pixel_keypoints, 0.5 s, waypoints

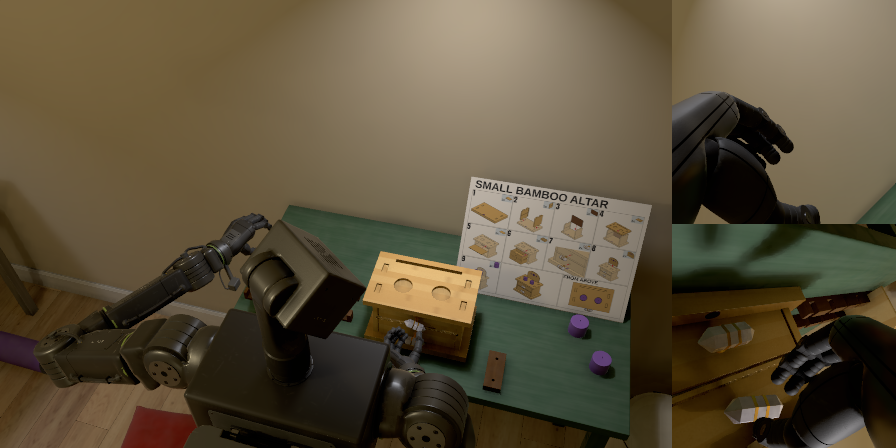R 171 256 1477, 38 -72 58, -73 15 67, 28, tips 13 19 104, 18 59 105, 3 60 105, -11 60 102, -23 61 92. L -171 33 1508, 47 9 88, -39 91 11, 43, tips 12 -11 104, 18 -67 105, 3 -67 105, -10 -67 102, -24 -69 92. Base. Camera 1342, -6 -71 -70

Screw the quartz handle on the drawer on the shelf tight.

R562730506577652501573668509t500501500i500500500m500501500r500499500l500499500 L395514500420540500431499500t500500500m500500500r500500500l500500500 B500499499
